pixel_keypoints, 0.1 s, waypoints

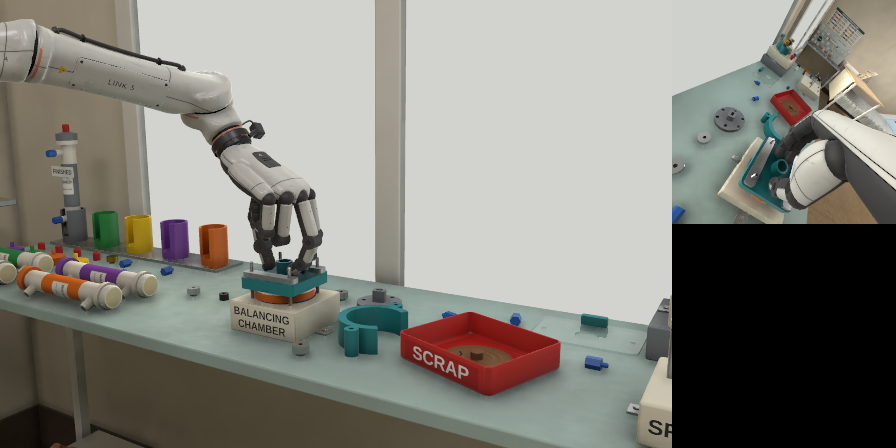R -86 60 1099, 1 98 19, 85 9 -52, 36, tips 22 38 177, 34 96 178, 9 95 178, -14 59 84, -31 58 76. Camera 375, -1 -98 -19

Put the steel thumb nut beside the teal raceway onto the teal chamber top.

R445443500432549502462555499t500499500i500500500m500501500r500499507l500500505
